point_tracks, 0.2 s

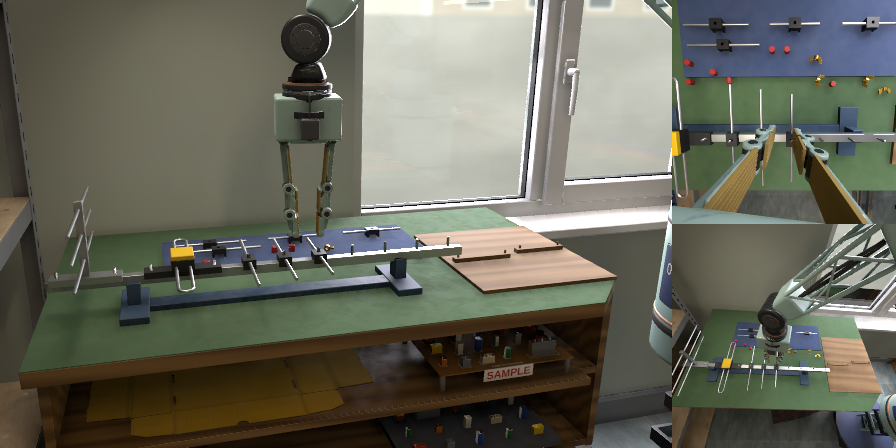R -54 -2 1239, -1 96 30, 99 -3 12, 34. Base. Camera 1293, 0 -96 -29
0: (306.4, 160.0, 1.203)
1: (292.6, 222.3, 1.235)
2: (320.8, 221.5, 1.242)
base: (0.000, 0.000, 0.000)

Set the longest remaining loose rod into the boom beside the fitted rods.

0: (287.5, 158.3, 1.232)
1: (274.8, 218.1, 1.271)
2: (301.8, 219.5, 1.264)
